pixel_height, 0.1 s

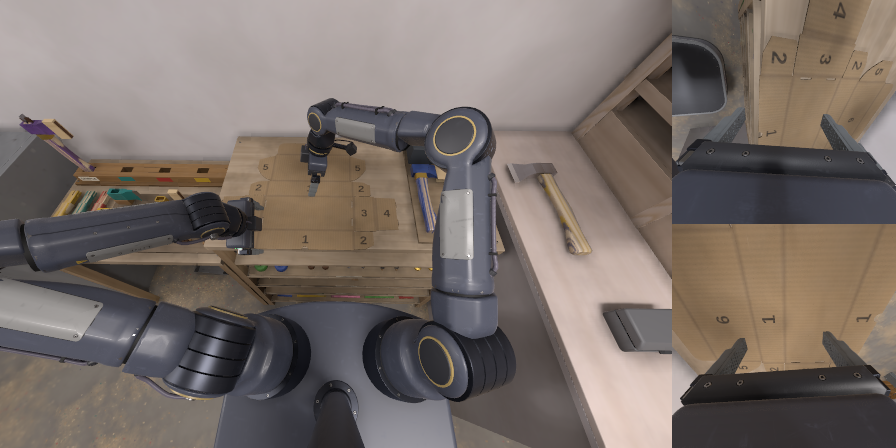R -74 593 512, -23 97 1, 5 2 -100, 110. L -212 595 328, 13 92 37, -4 -37 93, 110. Base. Head 1 60. Camera 694, 0 87 50, 100 0 0

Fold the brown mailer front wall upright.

R307180088497507503500 L258228098 B500500500
